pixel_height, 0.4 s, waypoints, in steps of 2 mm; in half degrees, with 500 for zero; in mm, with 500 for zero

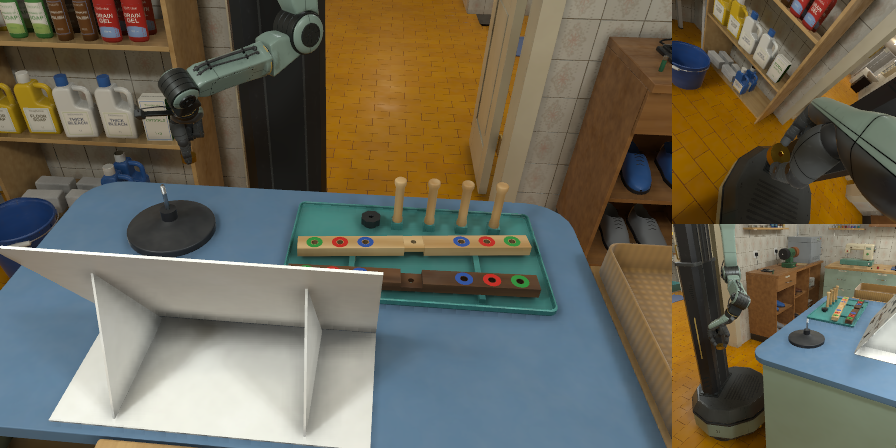R -389 707 1227, 1 100 1, -21 -1 98, 19, tips 20 30 148, 20 82 150, 8 54 76, -13 52 68. Camera 1480, 0 61 79, 100 0 0

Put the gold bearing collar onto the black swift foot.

R164139429499449500485t501517496i503484496m500499501r500500500
